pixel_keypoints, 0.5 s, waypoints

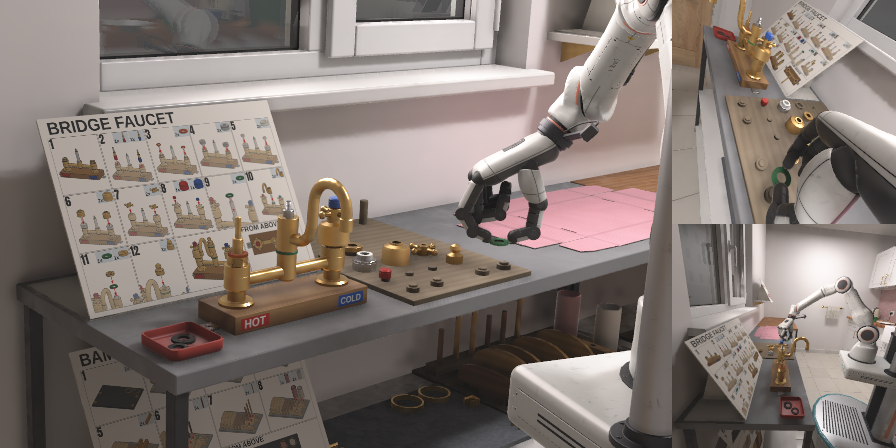R 271 33 1874, -6 98 17, -100 -7 5, 12, tips 24 42 155, 25 88 157, 9 62 96, -14 59 86, -30 58 78. Base. Camera 559, 4 -96 -26

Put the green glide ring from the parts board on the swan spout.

R588341451589454451576453451t501504499i500497499m500500500r500500500l501500500 B500500500
